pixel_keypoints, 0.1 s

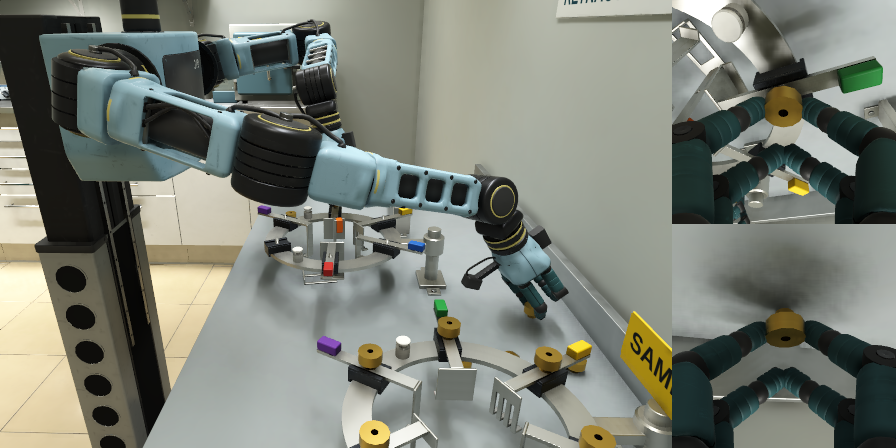R 332 123 755, 56 72 42, -19 -38 90, 18, tips 19 -16 130, 19 18 131, -19 5 127, -19 -5 127. L 14 -57 949, 23 93 29, 36 -36 86, 18, tips 18 17 130, 19 -18 130, -19 -5 126, -19 5 126. Base. Camera 452, 0 -92 -39

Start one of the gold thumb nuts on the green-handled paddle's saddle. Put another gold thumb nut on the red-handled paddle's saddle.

R646506471679587498669576479t500521490i500467482m500480487r500521487 L492370501508455494504460508t500478490i498534481m500518488r500481489 B500500500
